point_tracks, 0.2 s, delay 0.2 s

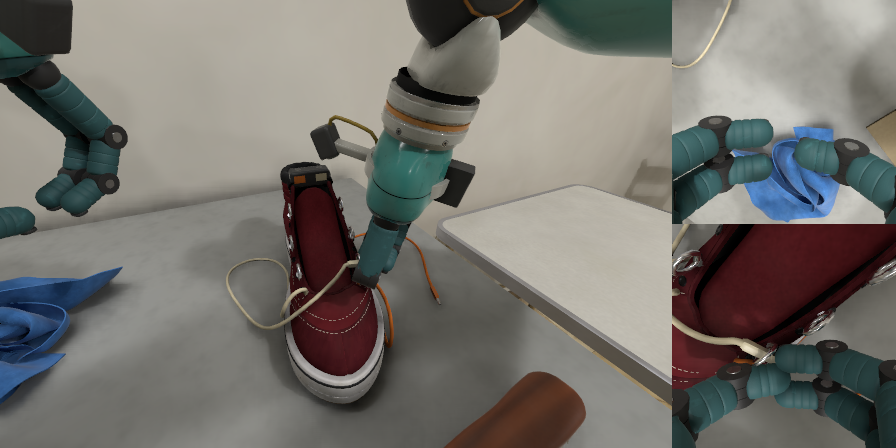R 38 45 306, -15 75 64, 37 -55 74, 0, tips 0 -5 128, 12 3 130, -12 2 129. L -195 -2 201, -3 82 57, -30 54 -79, 12, tips 0 15 130, 12 -14 130, -12 -14 130. Base. Head -12 30. Camera 1062, 0 -86 -50
0: (407.7, 163.8, 0.229)
1: (368.8, 272.9, 0.299)
2: (374.3, 260.1, 0.313)
3: (0.000, -0.005, 0.128)
4: (0.012, 0.003, 0.130)
5: (-0.012, 0.002, 0.129)
10: (-93.7, -2.8, 0.132)
11: (20.8, 233.1, 0.188)
12: (71.0, 208.2, 0.213)
13: (0.000, 0.015, 0.130)
14: (0.012, -0.014, 0.130)
15: (-0.012, -0.014, 0.130)
base: (0.000, 0.000, 0.000)
head: (-0.209, 0.526)

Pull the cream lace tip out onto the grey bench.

0: (408.0, 161.3, 0.229)
1: (370.2, 270.8, 0.299)
2: (375.1, 257.8, 0.314)
3: (0.000, -0.003, 0.127)
4: (0.012, 0.002, 0.130)
5: (-0.012, 0.001, 0.129)
10: (-93.7, -2.6, 0.132)
11: (20.7, 233.2, 0.188)
12: (71.1, 208.2, 0.213)
13: (0.000, 0.016, 0.129)
